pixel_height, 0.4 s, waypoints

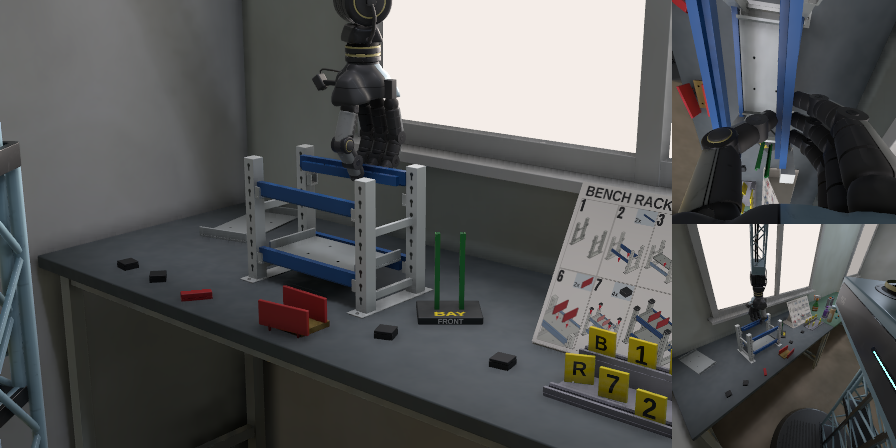R 42 395 1754, 0 100 0, 64 0 77, 14, tips 0 -20 175, 30 17 178, 0 17 178, -30 16 178. Camera 604, 0 27 96, 100 1 0

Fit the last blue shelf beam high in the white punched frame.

R364162213500505500486t500523489i500487495m500486494r500487494
